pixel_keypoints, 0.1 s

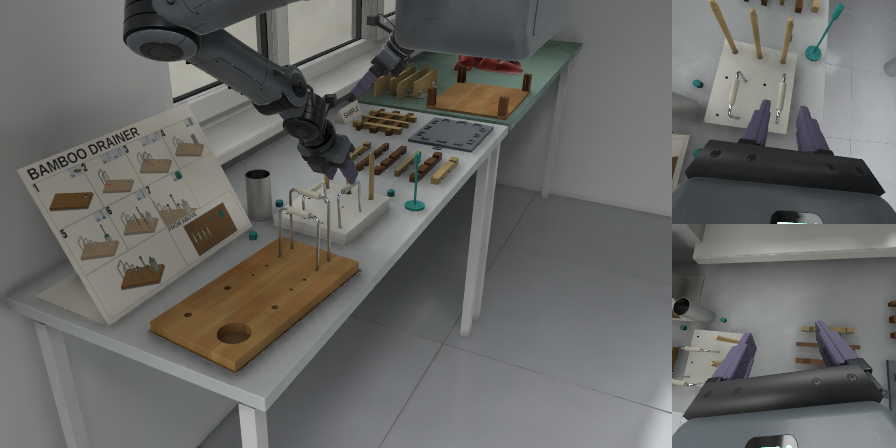R 65 -338 1609, -62 60 51, 28 -45 85, 84. L 12 -103 1342, 32 43 84, 86 23 -45, 38. Base. Camera 1483, 0 -89 -46

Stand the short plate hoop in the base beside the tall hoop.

R557240500 L488383511519433510495424510
